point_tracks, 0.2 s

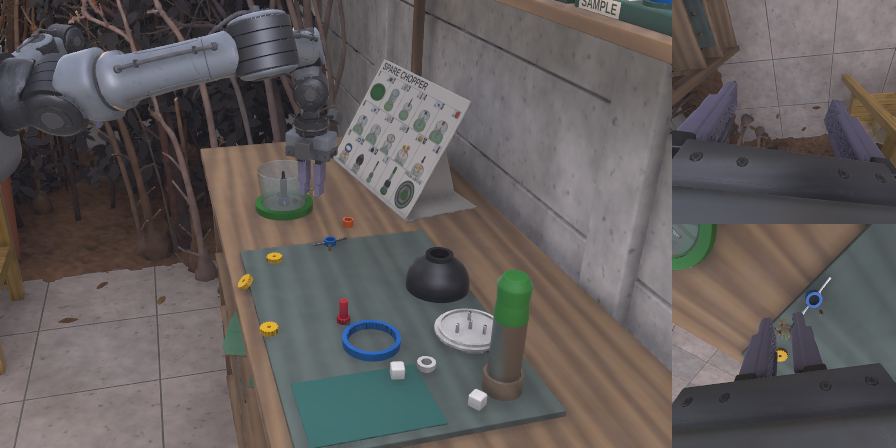R -49 -74 1467, 0 90 44, 92 17 -34, 20. L -656 -260 1808, 0 89 45, -100 -1 2, 94. Base. Camera 716, 0 -89 -45
0: (310.4, 132.1, 1.413)
1: (302.3, 185.9, 1.474)
2: (320.1, 188.9, 1.460)
10: (70.1, 74.7, 1.755)
11: (55.8, 120.9, 1.810)
12: (100.1, 121.3, 1.807)
base: (0.000, 0.000, 0.000)

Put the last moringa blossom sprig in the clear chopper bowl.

0: (306.6, 126.0, 1.439)
1: (299.1, 179.0, 1.500)
2: (315.9, 182.1, 1.485)
10: (70.0, 74.7, 1.755)
11: (55.7, 121.0, 1.810)
12: (100.0, 121.4, 1.807)
